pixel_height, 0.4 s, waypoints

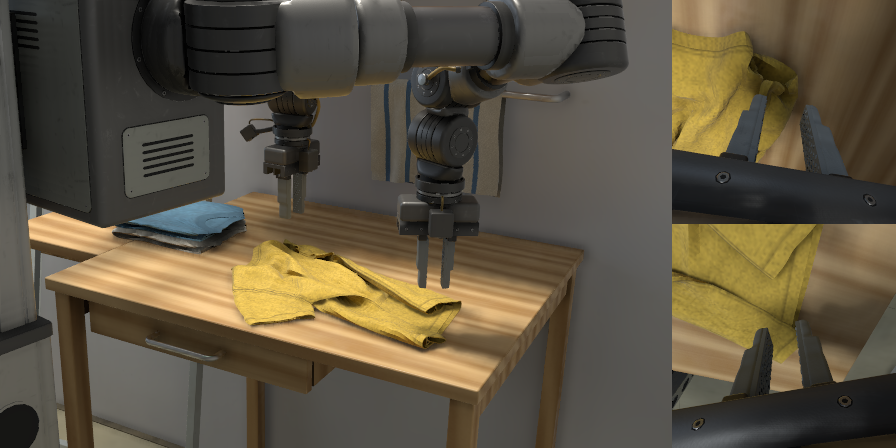R 153 442 1130, 0 100 0, 100 0 2, 22. L -68 437 1443, 0 100 0, 53 0 85, 31. Base. Camera 524, 1 31 95, 100 -3 0

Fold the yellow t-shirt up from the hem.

R414264085498548504500 L291208087 B500500500
